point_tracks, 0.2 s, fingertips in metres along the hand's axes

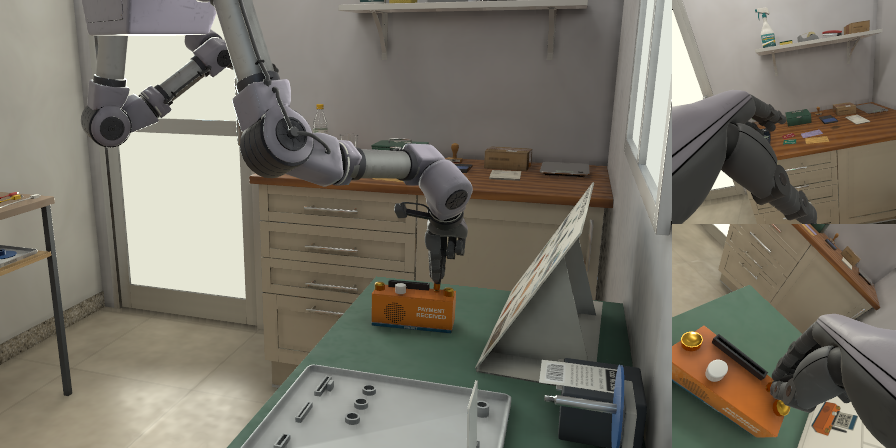R 198 98 1343, 0 97 25, 18 -25 95, 2, tips 15 37 124, 21 52 125, 5 56 124, -12 43 56, -28 41 51. L -183 -382 1813, 58 68 45, -14 63 -77, 96, tips 15 13 123, 26 -106 124, 5 -107 125, -16 -106 122, -40 -102 103. Base. Camera 550, -1 -97 -26
0: (437.1, 213.6, 1.313)
1: (434.8, 274.3, 1.333)
2: (435.2, 270.7, 1.354)
3 thumb: (0.015, 0.037, 0.124)
4 index: (0.021, 0.052, 0.125)
5 middle: (0.005, 0.056, 0.124)
6 ring: (-0.012, 0.043, 0.056)
7 little: (-0.028, 0.041, 0.051)
10: (237.5, 44.3, 1.759)
11: (261.8, 90.4, 1.768)
12: (271.0, 70.2, 1.857)
13 thumb: (0.015, 0.013, 0.123)
14 index: (0.026, -0.106, 0.124)
15 middle: (0.005, -0.107, 0.125)
16 ring: (-0.016, -0.106, 0.122)
17 little: (-0.040, -0.102, 0.103)
base: (0.000, 0.000, 0.000)

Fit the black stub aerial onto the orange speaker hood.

0: (437.3, 214.9, 1.315)
1: (432.7, 274.9, 1.338)
2: (437.5, 272.3, 1.354)
3 thumb: (0.015, 0.054, 0.117)
4 index: (0.021, 0.048, 0.123)
5 middle: (0.005, 0.044, 0.118)
6 ring: (-0.012, 0.042, 0.056)
10: (237.5, 44.2, 1.759)
11: (261.8, 90.3, 1.768)
12: (271.0, 70.1, 1.857)
14 index: (0.026, -0.105, 0.124)
